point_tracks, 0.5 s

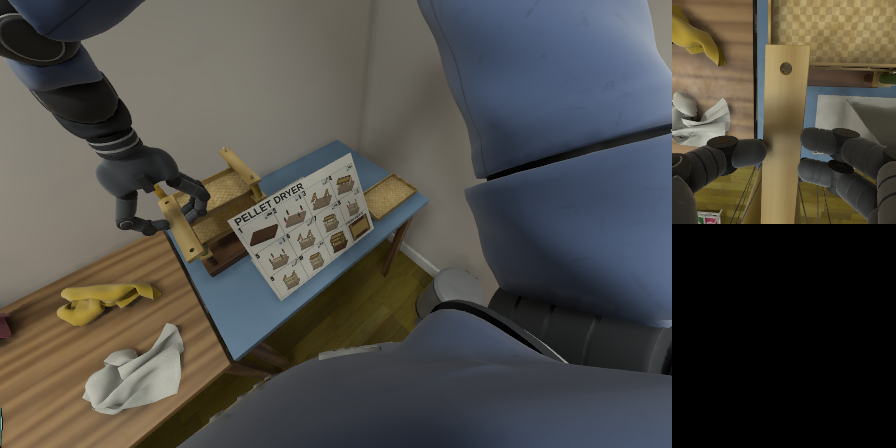R -347 -6 495, -3 64 77, 77 -48 43, 28, tips 0 -27 159, 15 24 160, -15 24 159. Base. Camera 1482, 0 -60 -80
0: (143.9, 177.2, 0.403)
1: (165.9, 225.7, 0.485)
2: (189.2, 215.3, 0.505)
3: (0.000, -0.027, 0.159)
4: (0.015, 0.024, 0.160)
5: (-0.015, 0.024, 0.159)
base: (0.000, 0.000, 0.000)

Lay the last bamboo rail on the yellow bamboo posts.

0: (142.7, 142.4, 0.468)
1: (160.3, 190.3, 0.547)
2: (175.4, 185.6, 0.564)
3: (0.000, -0.014, 0.152)
4: (0.015, 0.014, 0.156)
5: (-0.015, 0.014, 0.155)
